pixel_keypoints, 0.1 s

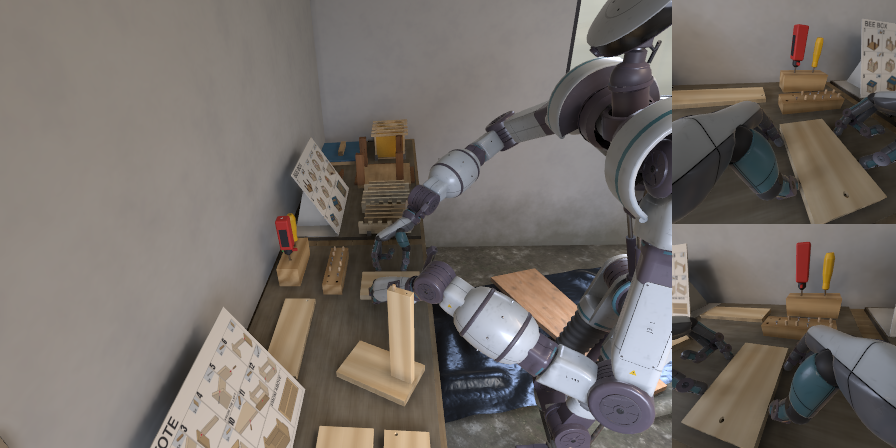R 180 141 1434, 2 100 -9, -99 3 15, 39, tips 22 18 153, 21 98 155, 9 55 93. L 163 219 1300, 14 42 90, 99 -2 -15, 39, tips 21 -18 153, 21 -98 154, 8 -54 93. Base. Camera 1704, -9 -87 -49

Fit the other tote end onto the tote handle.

R552510497563564497542564498t500500500i500500500m500500499 L552588504561606504545605503t500500500m500500499 B500500500
